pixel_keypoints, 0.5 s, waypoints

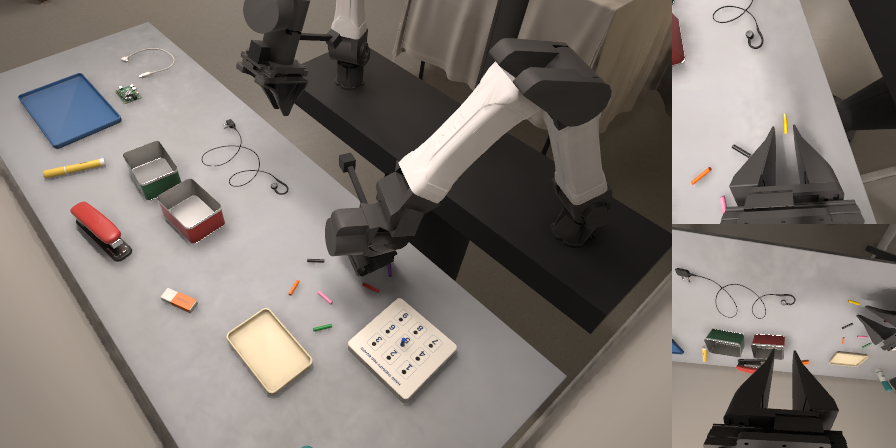R -97 -213 903, -31 79 53, 67 58 -47, 24. L 12 2 923, -28 16 94, 86 -40 33, 24. Camera 751, 1 -64 -77

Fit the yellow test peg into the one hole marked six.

R464227500440316499453331501 L527497528516505524495520524
